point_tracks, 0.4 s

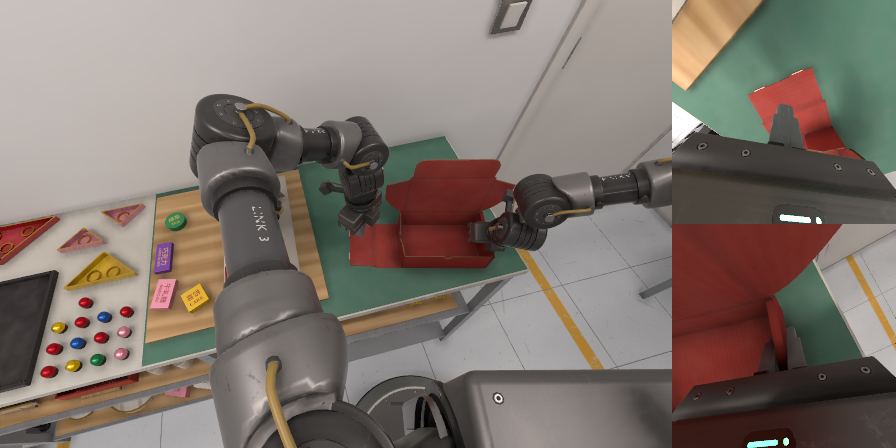R 382 24 857, 4 4 100, 100 0 -4, 9. L 60 17 809, 5 54 84, 62 -68 40, 0. Base. Camera 766, -3 -54 -84
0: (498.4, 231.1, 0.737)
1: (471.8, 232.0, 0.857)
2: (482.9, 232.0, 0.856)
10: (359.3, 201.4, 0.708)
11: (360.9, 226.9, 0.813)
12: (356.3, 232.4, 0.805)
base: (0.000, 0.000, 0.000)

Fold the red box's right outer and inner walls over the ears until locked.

0: (511.5, 231.8, 0.747)
1: (484.1, 231.8, 0.867)
2: (493.9, 231.7, 0.866)
10: (356.6, 209.8, 0.756)
11: (359.6, 235.3, 0.856)
12: (351.9, 236.1, 0.856)
base: (0.000, 0.000, -0.001)
